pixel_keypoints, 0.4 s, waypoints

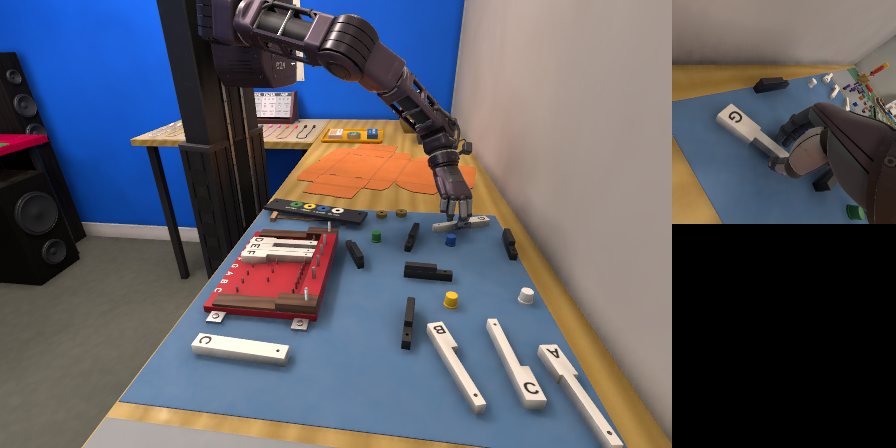R 256 -8 777, 1 89 46, 24 44 -86, 20, tips 13 23 105, 20 56 105, 6 56 105, -9 34 55, -18 33 50. Base. Camera 374, -2 -89 -46

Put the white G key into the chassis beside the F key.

R624414501613488495620498505t500505500i500495500m500496500r500500499l500500500 B500500500
